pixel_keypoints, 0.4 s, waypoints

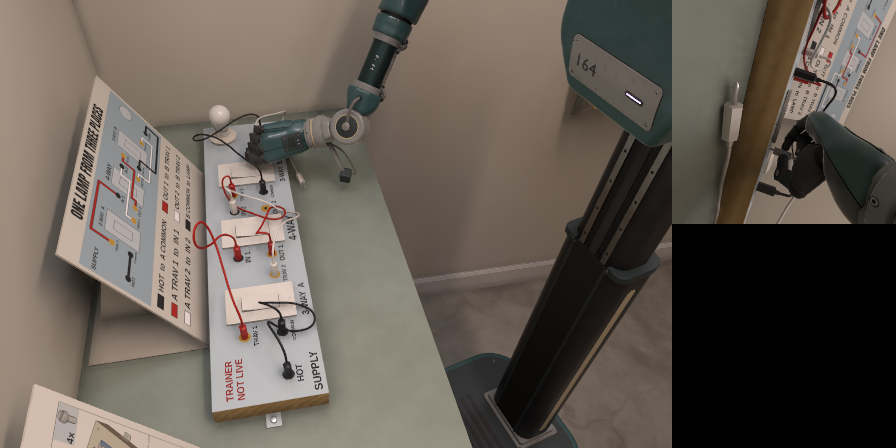R -172 -167 1166, -67 -19 72, -71 46 -54, 0, tips 17 35 107, 19 55 108, 6 45 62, -10 43 56, -22 42 51. Base. Camera 787, 1 -69 -72

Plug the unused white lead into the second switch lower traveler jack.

R455396510424385509417390509t504522486i504482487m500500501r500500500l500500500 B500500500
